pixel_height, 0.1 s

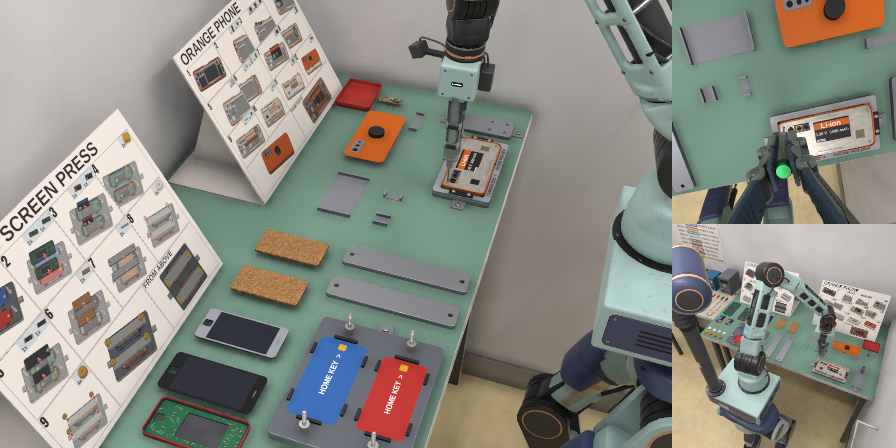R 219 834 1200, 0 100 0, 29 0 96, 11. Base. Camera 933, 1 64 76, 100 -2 0

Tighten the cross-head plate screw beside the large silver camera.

R451145102500468500489
